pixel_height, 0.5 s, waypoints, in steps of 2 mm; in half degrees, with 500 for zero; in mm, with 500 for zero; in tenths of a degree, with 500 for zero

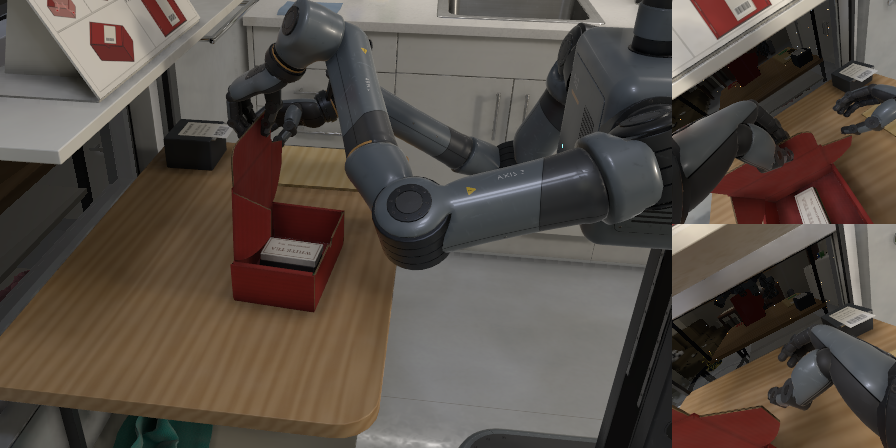R -142 547 1233, -55 47 -69, -78 0 62, 44, tips 17 17 124, 26 76 125, 6 78 125, -15 78 121. L -124 456 1087, 4 98 19, 97 1 -24, 0, tips 16 -39 123, 24 -53 124, 6 -53 125, -13 -53 121. Base. Camera 1487, 0 51 86, 100 -1 0

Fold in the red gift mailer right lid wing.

R267148469495497503500t500500500i500500500m500499500r500500500 L259131511500500499500t505469484i499515493m500510495r500504498 B500500500
